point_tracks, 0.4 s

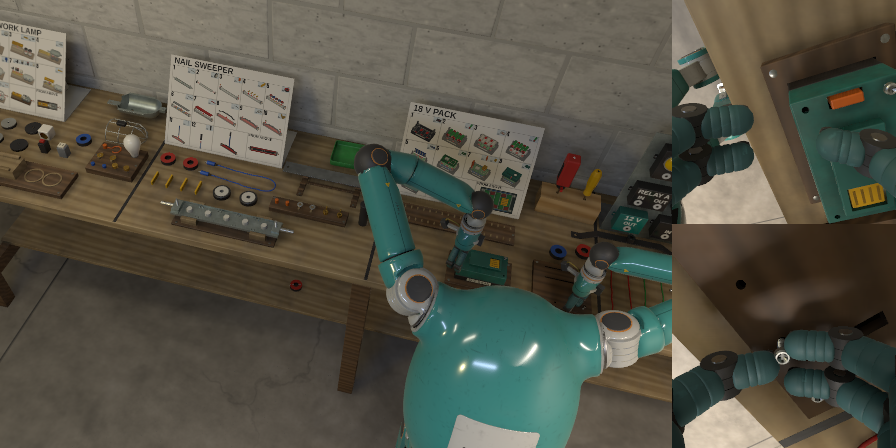R 677 232 1776, -6 64 76, 69 -52 50, 2, tips 0 -11 129, 12 9 131, -12 7 130. L 350 103 1750, -6 64 76, 56 -61 56, 33, tips 0 26 129, 12 -24 131, -12 -24 131. Base. Camera 1485, 6 -65 -76
0: (586.6, 280.0, 1.685)
1: (569.0, 306.2, 1.771)
2: (572.9, 301.6, 1.782)
3: (0.000, -0.011, 0.129)
4: (0.012, 0.009, 0.131)
5: (-0.012, 0.007, 0.130)
10: (468.2, 232.6, 1.659)
11: (463.0, 253.5, 1.765)
12: (454.6, 265.6, 1.735)
13: (0.000, 0.026, 0.129)
14: (0.012, -0.024, 0.131)
15: (-0.012, -0.024, 0.131)
base: (0.000, 0.000, 0.000)

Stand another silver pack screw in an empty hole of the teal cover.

0: (582.9, 272.4, 1.667)
1: (565.4, 298.9, 1.754)
2: (569.3, 295.0, 1.764)
4: (0.012, 0.007, 0.130)
10: (468.2, 232.6, 1.659)
11: (463.0, 253.4, 1.765)
12: (454.5, 265.6, 1.735)
